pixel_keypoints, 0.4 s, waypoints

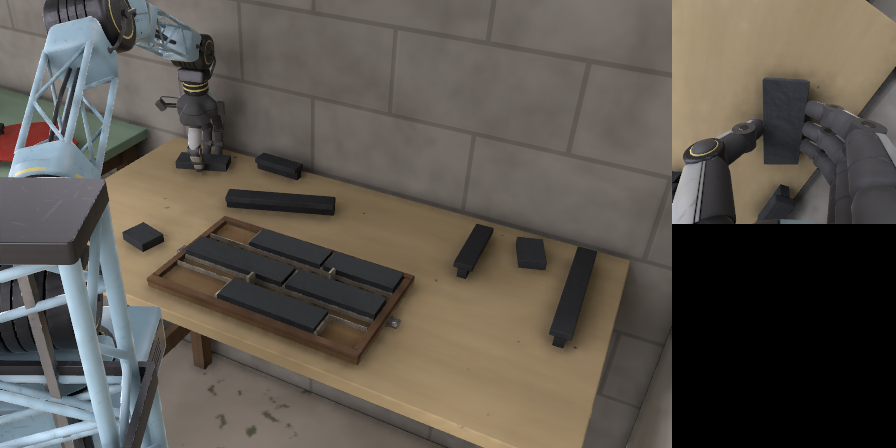R -338 -174 1739, -2 82 58, 9 -57 81, 49, tips 0 -38 176, 30 35 178, 0 35 178, -30 35 178. Base. Camera 836, 2 -84 -54

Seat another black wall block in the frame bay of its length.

R362319489364392493368377486t500525493i500485497m500485497r500486497
